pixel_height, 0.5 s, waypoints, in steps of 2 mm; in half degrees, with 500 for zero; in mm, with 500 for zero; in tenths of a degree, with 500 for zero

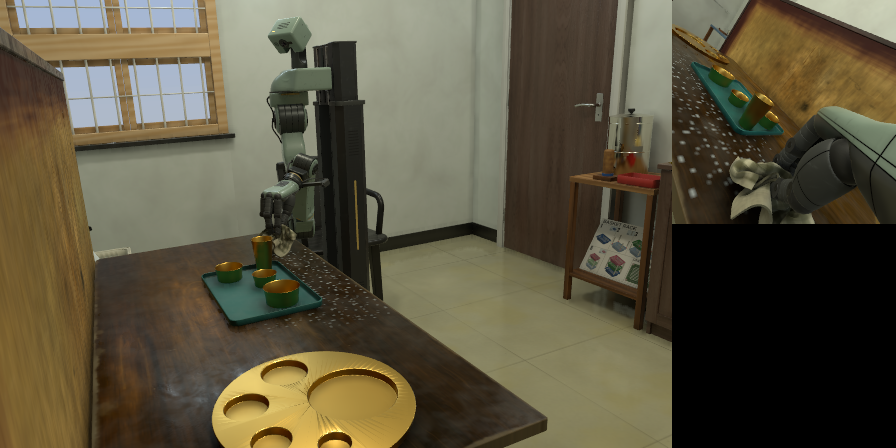R -202 401 1501, -21 91 -35, -46 -41 -79, 3, tips 19 41 149, 33 61 151, 12 65 150, -13 52 67. Base. Camera 1185, -1 25 97, 100 5 0

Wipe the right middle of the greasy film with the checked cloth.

R282241375506504497497t505538483i493480491m495484491r500500500 B500500500
